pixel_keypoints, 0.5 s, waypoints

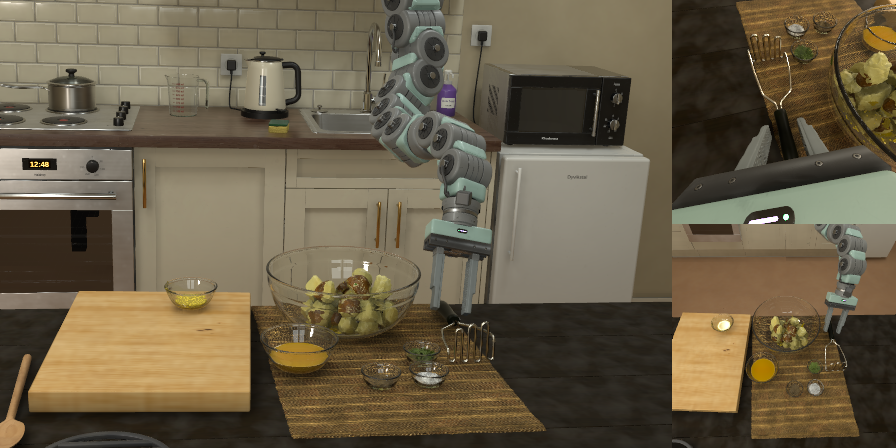R 200 141 1678, -14 94 -31, -97 -18 -13, 45. Base. Camera 620, 4 -96 -27

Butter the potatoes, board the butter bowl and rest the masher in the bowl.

R619533498630636498594626498 B500500500
